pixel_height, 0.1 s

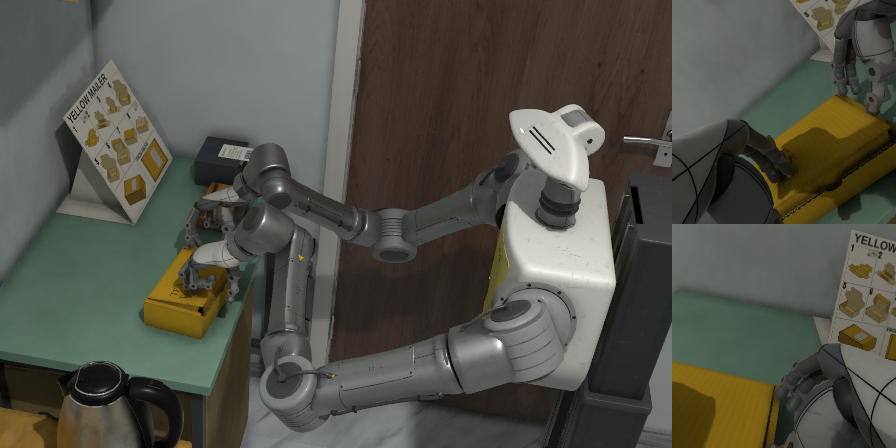R -175 1267 1652, -10 94 -33, -89 6 46, 44, tips 14 21 134, 27 84 135, 7 79 135, -11 45 66. L -148 1255 1487, -2 100 1, 96 2 -28, 57, tips 12 -13 135, 26 -86 136, 7 -87 135, -11 -44 71. Base. Camera 1347, 5 58 81, 100 -8 0

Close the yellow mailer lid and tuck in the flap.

R207250064500500498485t500503500i499496500m500500500r500500500 L214295079499500498498t500500500i500501500m501503500r500500500 B500500500
